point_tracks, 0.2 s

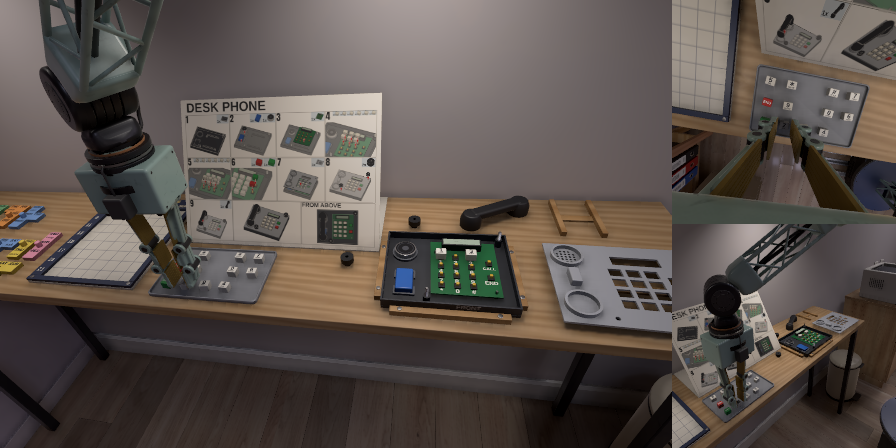R -288 91 719, 10 79 61, 98 0 -18, 26. Camera 520, -11 -79 -61
0: (154.4, 220.7, 0.646)
1: (168.2, 271.6, 0.723)
2: (190.9, 272.3, 0.715)

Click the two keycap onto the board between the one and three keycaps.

0: (155.4, 222.8, 0.648)
1: (169.0, 273.2, 0.725)
2: (191.6, 273.9, 0.717)
